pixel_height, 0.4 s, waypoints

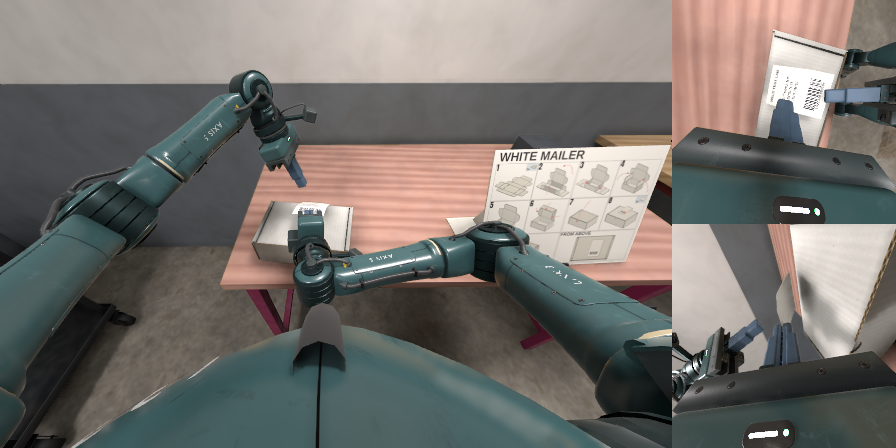R -63 374 372, -15 25 96, -3 97 -26, 0. L -86 333 453, 34 94 -4, -12 0 -99, 0. Base. Head -3 47. Camera 522, 0 73 68, 100 0 0

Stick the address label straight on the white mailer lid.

R308215150500500500504 L300180189500500500504 B500500500 E500500
